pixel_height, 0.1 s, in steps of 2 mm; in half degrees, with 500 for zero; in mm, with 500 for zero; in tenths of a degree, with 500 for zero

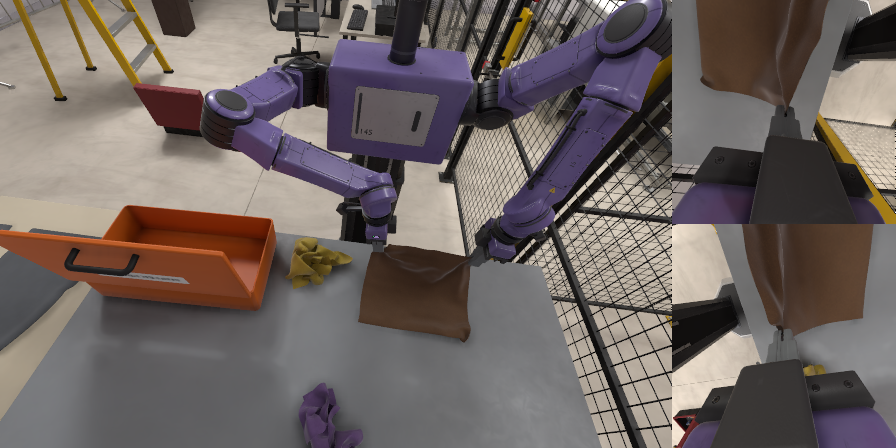R 146 684 471, 17 98 -1, -15 1 -99, 2. L 399 679 430, -13 99 3, 15 -1 99, 2. Base. Camera 1657, 4 78 62, 100 -4 0

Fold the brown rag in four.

R377248489505500499498 L476264491504499500498
